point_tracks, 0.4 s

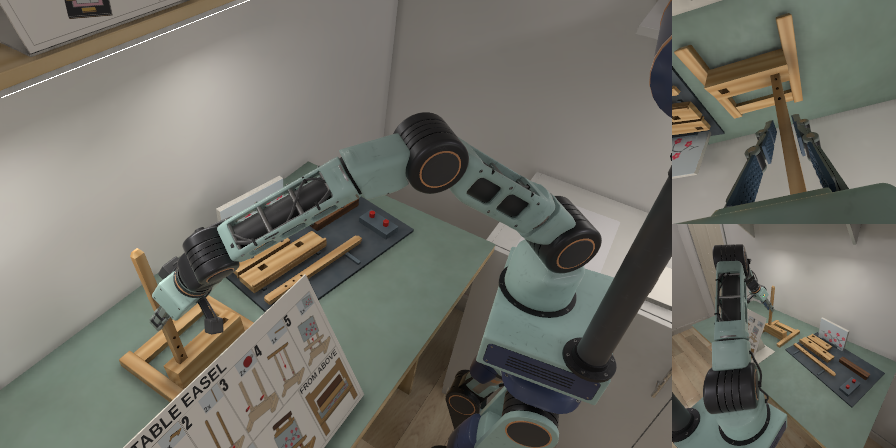R -315 169 1024, -47 44 77, -56 53 -64, 30. Base. Camera 1003, 4 -75 -66
0: (182.6, 291.4, 0.932)
1: (176.4, 305.0, 1.040)
2: (155.9, 322.0, 1.008)
base: (0.000, 0.000, 0.000)

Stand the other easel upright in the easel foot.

0: (182.6, 291.4, 0.930)
1: (176.7, 304.8, 1.038)
2: (155.5, 322.5, 1.005)
